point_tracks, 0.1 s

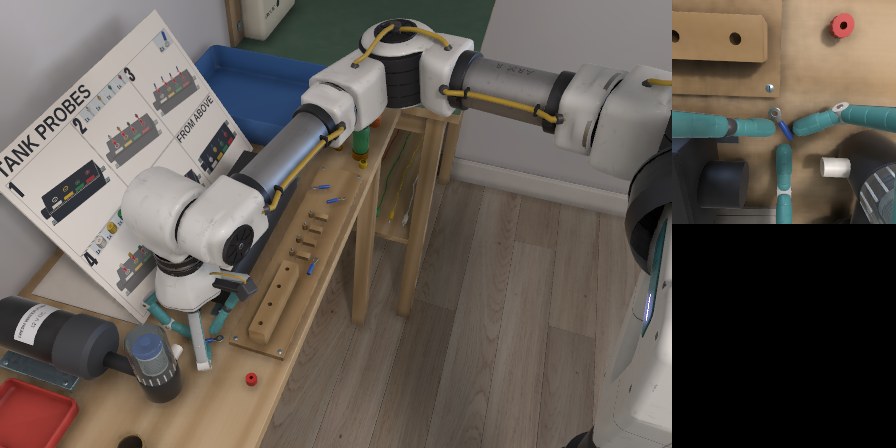R -189 181 861, -1 68 73, -72 50 -48, 19, tips 0 -16 167, 14 8 167, -14 8 168. Base. Camera 741, 1 -68 -73
0: (192.5, 297.9, 0.773)
1: (217.0, 338.0, 0.871)
2: (195.1, 354.0, 0.852)
3: (0.000, -0.016, 0.167)
4: (0.014, 0.008, 0.167)
5: (-0.014, 0.008, 0.168)
base: (0.000, 0.000, 0.000)

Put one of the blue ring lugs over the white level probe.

0: (193.5, 299.6, 0.777)
1: (217.8, 339.4, 0.874)
2: (195.9, 355.4, 0.855)
3: (0.000, -0.015, 0.168)
4: (0.014, 0.008, 0.168)
